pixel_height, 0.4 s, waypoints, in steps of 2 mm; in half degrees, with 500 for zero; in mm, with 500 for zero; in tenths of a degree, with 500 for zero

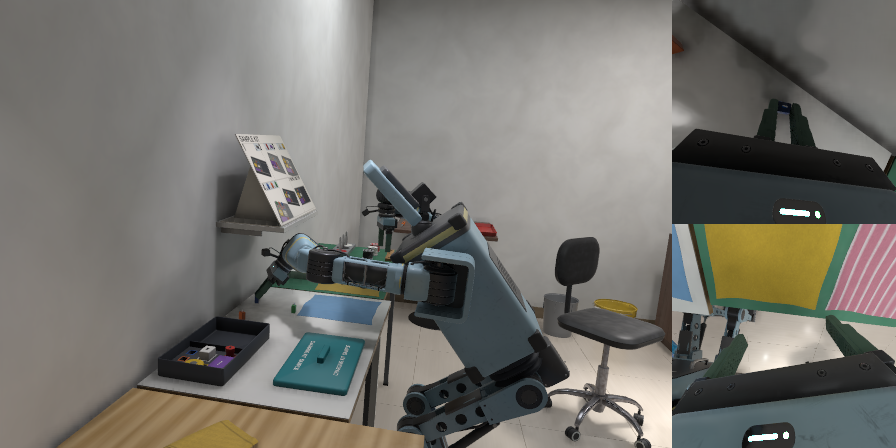R 219 428 2084, 0 100 -1, -15 1 99, 110. L -239 560 1777, -60 79 -13, -21 0 98, 18. Base. Camera 1352, 1 16 99, 100 -6 0

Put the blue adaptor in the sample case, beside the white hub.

R383245462 L263291403500502500483
